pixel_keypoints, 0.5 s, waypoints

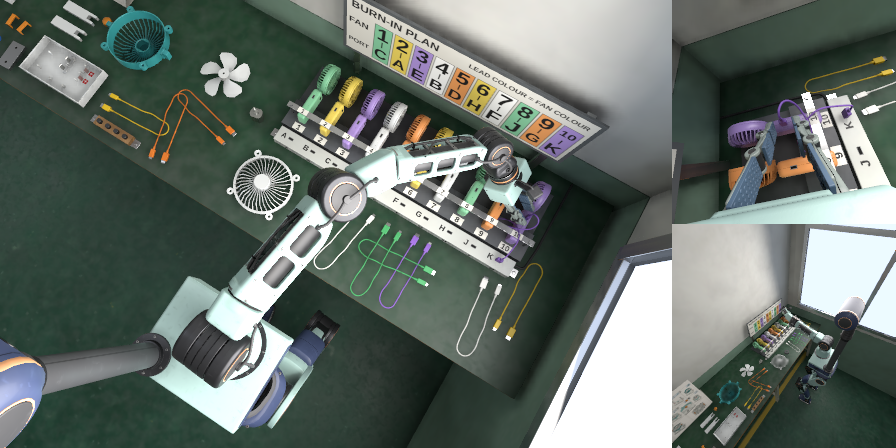R 472 -30 1153, 53 46 71, -52 84 -15, 30. Base. Camera 1232, -1 -20 -98

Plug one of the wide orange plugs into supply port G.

R674428446691451452680482451 B500500500
